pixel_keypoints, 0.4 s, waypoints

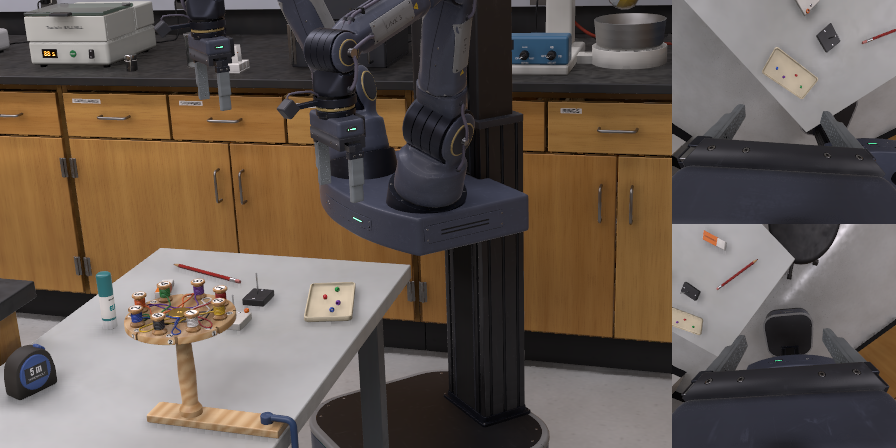R -234 -242 2154, 6 94 33, -44 -27 86, 110. L 7 -63 1841, 6 94 33, -43 -27 86, 110. Camera 1552, -6 -94 -33

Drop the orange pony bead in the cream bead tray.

L490340499483436490506457509
